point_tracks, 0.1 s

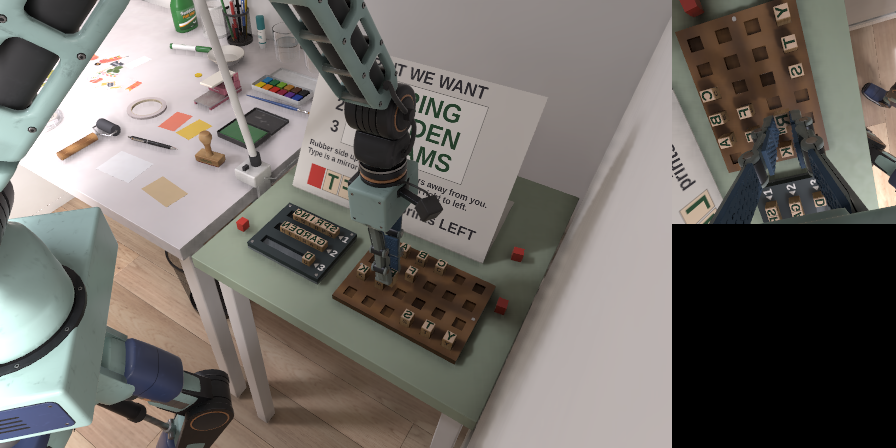R 83 68 766, 11 75 66, -55 59 -58, 17. Base. Camera 673, -1 -70 -71
0: (384.2, 207.9, 0.687)
1: (392.7, 258.2, 0.777)
2: (381.3, 273.2, 0.755)
base: (0.000, 0.000, 0.000)

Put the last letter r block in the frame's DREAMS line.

0: (345.6, 194.4, 0.708)
1: (354.7, 248.0, 0.793)
2: (348.1, 255.7, 0.781)
